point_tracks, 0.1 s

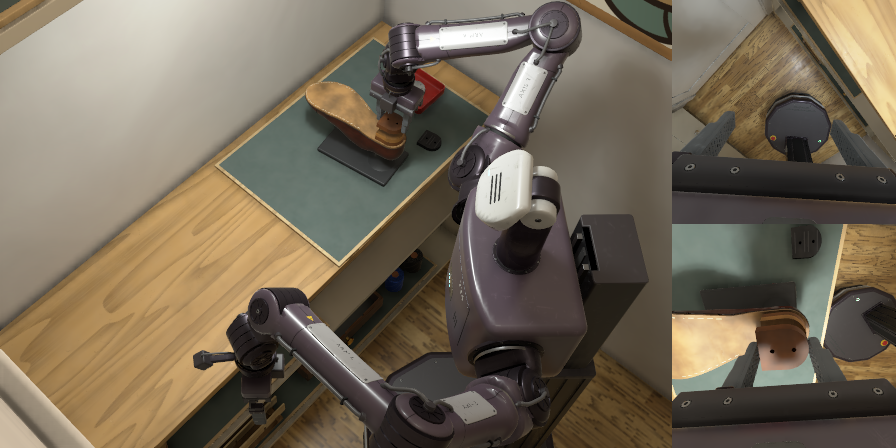R 131 -237 1883, -3 52 85, 83 48 -27, 55. L -134 290 1463, -1 53 85, -2 -85 52, 110. Base. Camera 1669, 1 -52 -85
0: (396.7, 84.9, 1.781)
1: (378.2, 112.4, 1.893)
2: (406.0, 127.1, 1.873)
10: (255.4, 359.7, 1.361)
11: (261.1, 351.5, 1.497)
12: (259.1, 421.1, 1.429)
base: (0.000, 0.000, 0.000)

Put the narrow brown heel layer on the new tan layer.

0: (396.6, 86.7, 1.786)
1: (380.1, 115.1, 1.897)
2: (403.8, 127.7, 1.879)
10: (255.3, 359.8, 1.361)
11: (261.0, 351.5, 1.497)
12: (259.0, 421.2, 1.429)
